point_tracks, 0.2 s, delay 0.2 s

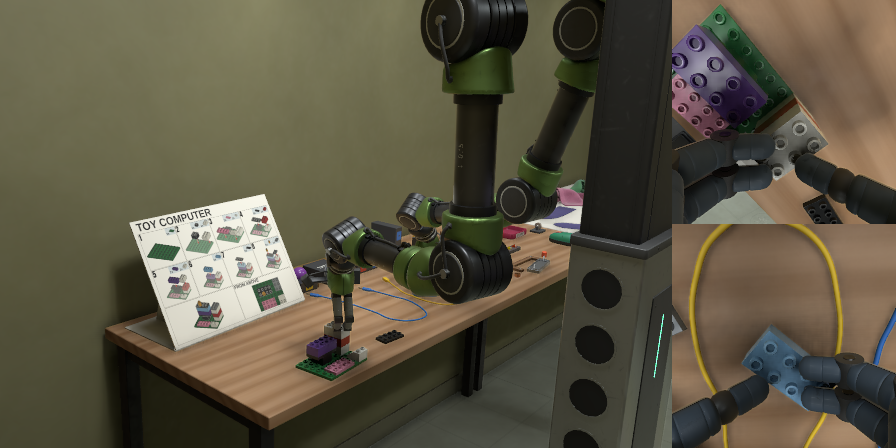R 243 171 1913, -2 97 26, -65 18 -74, 20, tips 0 -19 129, 12 18 131, -12 18 131. L 8 224 1530, -1 96 30, -14 -29 95, 13, tips 0 16 126, 12 -14 129, -12 -14 129. Base. Camera 672, 2 -97 -26
0: (426.5, 243.5, 1.883)
1: (428.1, 283.9, 1.928)
2: (420.0, 287.5, 1.899)
3: (0.000, -0.019, 0.129)
4: (0.012, 0.018, 0.131)
5: (-0.012, 0.018, 0.131)
10: (339.4, 274.4, 1.494)
11: (337.5, 322.6, 1.545)
12: (339.8, 329.1, 1.514)
13: (0.000, 0.016, 0.126)
14: (0.012, -0.014, 0.129)
15: (-0.012, -0.014, 0.129)
base: (0.000, 0.000, 0.000)

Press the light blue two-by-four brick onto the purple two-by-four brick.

0: (426.9, 244.6, 1.883)
1: (427.4, 285.5, 1.924)
2: (421.5, 288.1, 1.903)
3: (0.000, -0.015, 0.130)
4: (0.012, 0.010, 0.131)
5: (-0.012, 0.010, 0.131)
10: (328.1, 271.0, 1.466)
11: (326.2, 320.0, 1.518)
12: (329.2, 327.5, 1.482)
13: (0.000, 0.018, 0.128)
14: (0.012, -0.017, 0.130)
15: (-0.012, -0.017, 0.130)
